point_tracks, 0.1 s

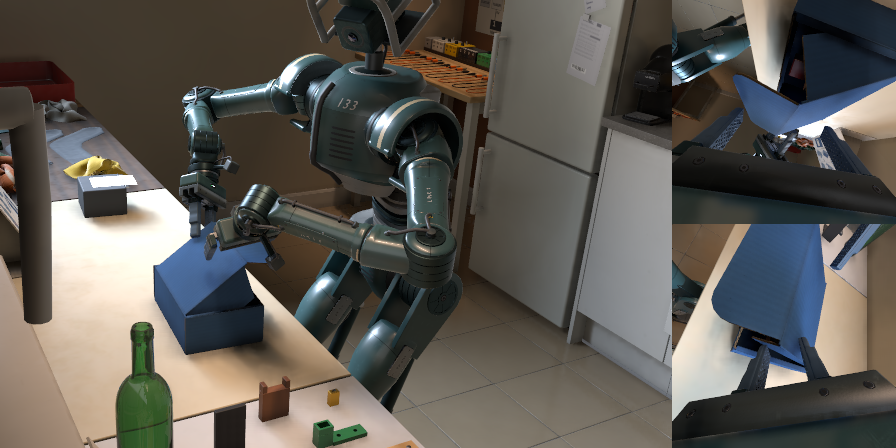R -281 23 1739, 3 94 -34, -42 -29 -86, 41. L -190 43 1603, -29 35 89, -90 22 -38, 108. Base. Camera 1602, 6 -92 -38
0: (202.8, 181.3, 1.780)
1: (209.5, 238.2, 1.765)
2: (193.2, 230.0, 1.713)
10: (249.1, 223.7, 1.496)
11: (205.2, 253.2, 1.579)
12: (267.7, 237.7, 1.627)
base: (0.000, 0.000, 0.000)

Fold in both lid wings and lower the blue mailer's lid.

0: (202.7, 177.1, 1.783)
1: (211.9, 235.1, 1.778)
2: (190.3, 224.2, 1.708)
10: (249.0, 226.8, 1.498)
11: (205.1, 256.0, 1.581)
12: (267.5, 240.6, 1.629)
